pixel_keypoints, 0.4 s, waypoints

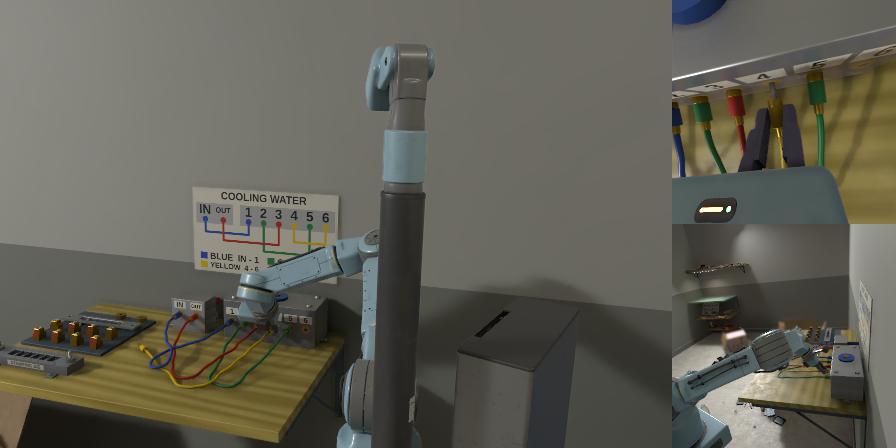R -170 283 1497, 13 65 74, 97 8 -24, 15. Base. Camera 636, 2 -98 -20

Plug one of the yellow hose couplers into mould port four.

R432615517438650515445651518 B500500500
